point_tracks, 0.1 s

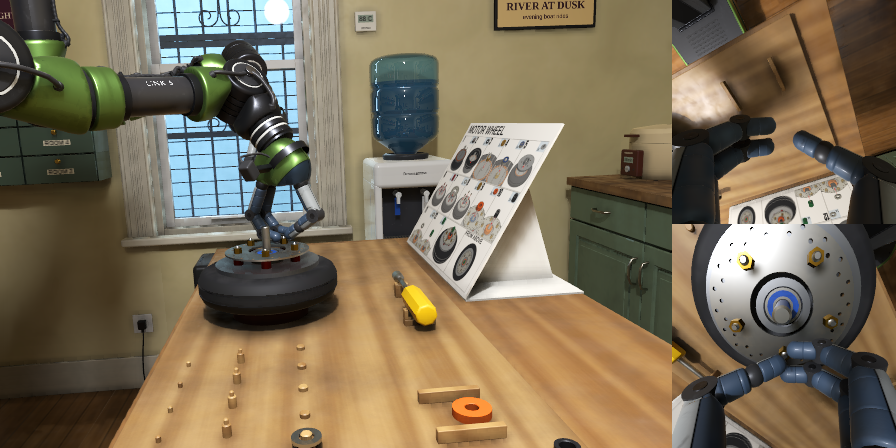R -74 26 843, 5 98 18, -88 -4 47, 0, tips 0 -7 127, 12 11 131, -12 3 128. L -134 -91 1155, 4 98 18, 42 -18 89, 16, tips 0 17 129, 12 -16 131, -12 -16 131. Base. Camera 284, -4 -98 -18
0: (280.9, 160.6, 0.821)
1: (291.5, 241.0, 0.838)
2: (280.3, 240.2, 0.847)
3: (0.000, -0.007, 0.127)
4: (0.012, 0.011, 0.131)
5: (-0.012, 0.003, 0.128)
10: (266.2, 119.8, 1.133)
11: (274.4, 177.9, 1.171)
12: (265.3, 179.8, 1.139)
13: (0.000, 0.017, 0.129)
14: (0.012, -0.016, 0.131)
15: (-0.012, -0.016, 0.131)
base: (0.000, 0.000, 0.000)

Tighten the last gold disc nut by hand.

0: (281.7, 165.2, 0.821)
1: (290.8, 245.9, 0.836)
2: (282.1, 244.3, 0.849)
3: (0.000, 0.000, 0.124)
4: (0.012, 0.000, 0.126)
5: (-0.012, 0.002, 0.127)
10: (266.7, 119.9, 1.133)
11: (275.0, 178.0, 1.171)
12: (265.8, 180.0, 1.139)
15: (-0.012, -0.015, 0.131)
